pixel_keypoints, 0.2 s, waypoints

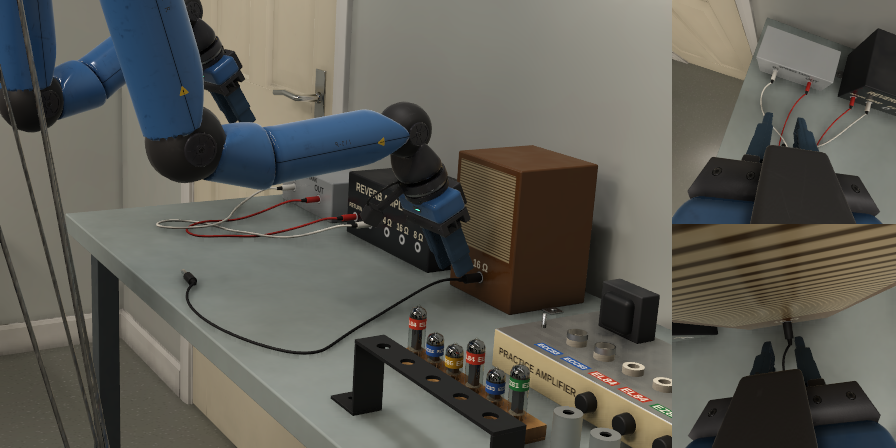R 171 54 1622, 35 82 46, 50 25 -83, 31. L -171 -191 1995, 40 74 54, 60 23 -77, 32. Base. Camera 1392, 4 -96 -26

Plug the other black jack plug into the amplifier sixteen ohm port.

R553431491564526495591540496 L372257500411343500395336500 B500500500
